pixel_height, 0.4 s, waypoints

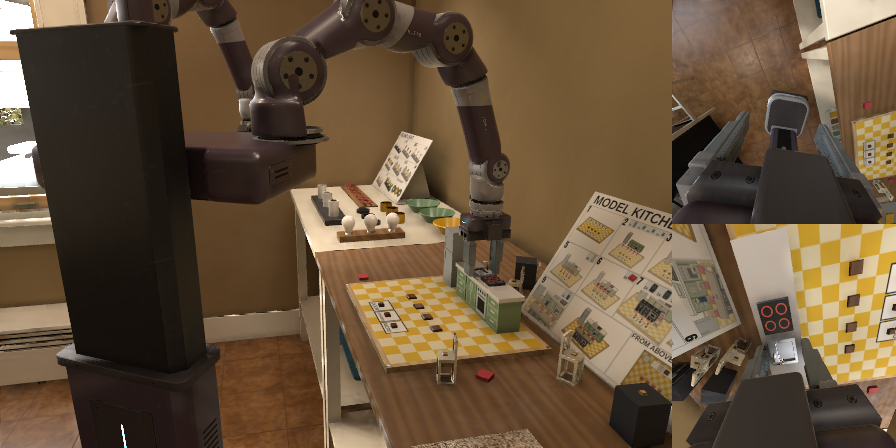R 311 391 978, 0 100 0, -99 0 -17, 48. L -218 237 1285, 0 100 0, 94 0 -34, 94. Base. Camera 493, -1 28 96, 100 2 0

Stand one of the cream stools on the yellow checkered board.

R481262113500500500497 L256176256500500500500 B500500500
